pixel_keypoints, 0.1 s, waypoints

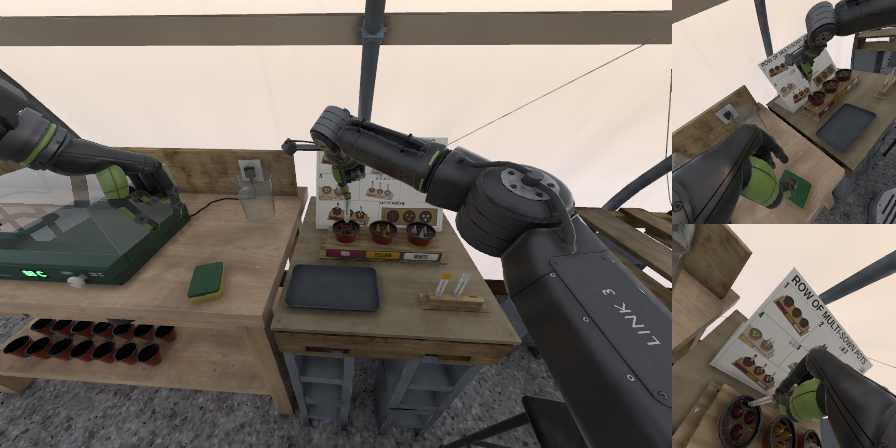R 30 -85 608, 17 77 62, 17 -64 75, 0, tips 16 39 124, 17 50 125, 6 45 63, -10 43 56, -22 42 51. L -285 -11 370, 24 85 47, -40 53 -75, 12, tips 15 -28 124, 15 -66 125, 6 -43 75, -10 -40 66, -21 -39 60. Base. Camera 460, 0 -81 -59

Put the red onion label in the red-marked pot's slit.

R503392510510459503511451513t503510497i501493497m500499501r500500500l500500500 L277378500321495505336482495t501499500i499500500m500500500r500500500l501500500 B500501500
